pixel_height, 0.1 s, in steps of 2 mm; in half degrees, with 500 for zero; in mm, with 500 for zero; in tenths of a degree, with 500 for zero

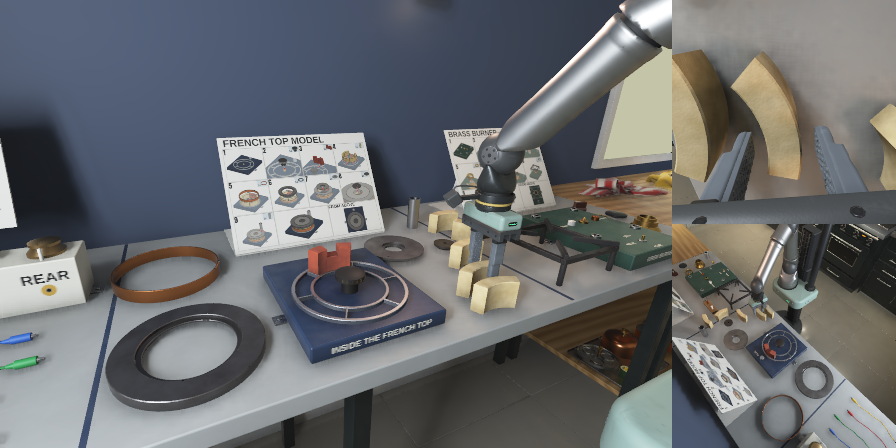R 301 323 655, 1 100 0, -30 0 95, 47. Base. Camera 1236, 0 34 94, 100 -1 0

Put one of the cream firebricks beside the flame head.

R482268452500500500500
